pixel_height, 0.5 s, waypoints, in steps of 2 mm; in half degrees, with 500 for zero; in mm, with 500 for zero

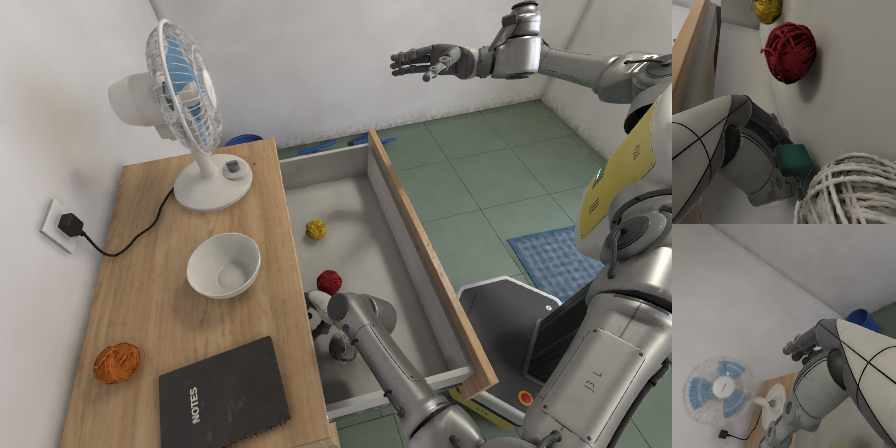R 151 390 724, -89 1 -45, -43 21 88, 104, tips 9 -10 133, 25 112 135, 7 113 135, -11 113 131. L -120 794 280, -60 74 -30, 45 0 -89, 32, tips 14 -25 134, 25 -73 135, 7 -73 135, -11 -44 68. Camera 1594, -4 80 60, 100 5 0

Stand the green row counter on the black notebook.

R411066602500500500500 L324307432494505509485t501487497i499506499m500505499r500499494
